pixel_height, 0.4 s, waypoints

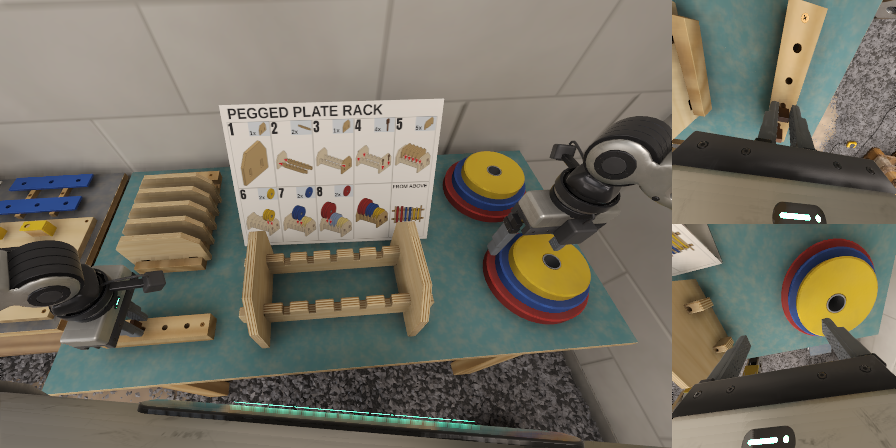R 324 436 250, 0 100 0, 100 0 8, 100. L -348 524 141, -5 100 -1, 7 0 -100, 16. Base. Head 4 56. Camera 593, 0 83 56, 100 0 0

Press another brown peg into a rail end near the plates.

R525244158500500500500 L127319097501500499484 B500500500 E500499
